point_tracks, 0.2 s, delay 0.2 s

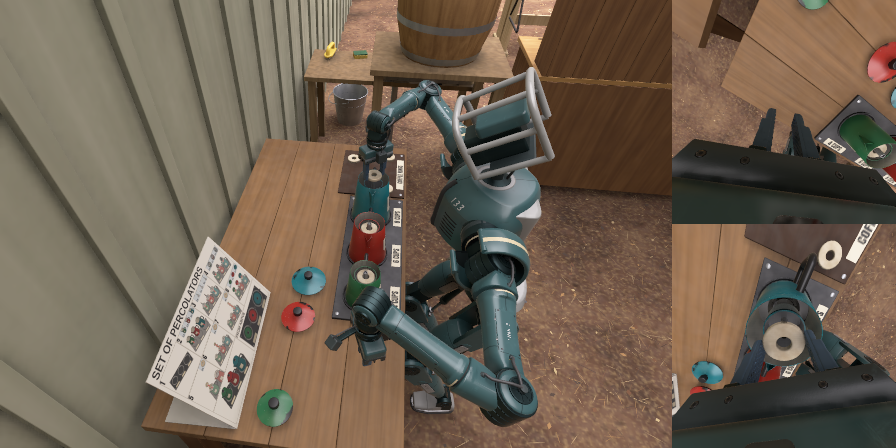R 135 -178 1414, 0 69 72, 89 -33 31, 55. L 67 304 930, -1 69 72, -25 -70 67, 24. Base. Camera 1103, 0 -69 -72
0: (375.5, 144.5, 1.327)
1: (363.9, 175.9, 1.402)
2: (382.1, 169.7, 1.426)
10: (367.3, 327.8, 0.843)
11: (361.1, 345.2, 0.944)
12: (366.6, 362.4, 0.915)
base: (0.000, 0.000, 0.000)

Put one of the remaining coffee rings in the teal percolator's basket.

0: (375.2, 150.0, 1.344)
1: (364.2, 180.6, 1.419)
2: (381.0, 175.0, 1.441)
10: (367.3, 327.8, 0.843)
11: (361.1, 345.1, 0.944)
12: (366.7, 362.5, 0.915)
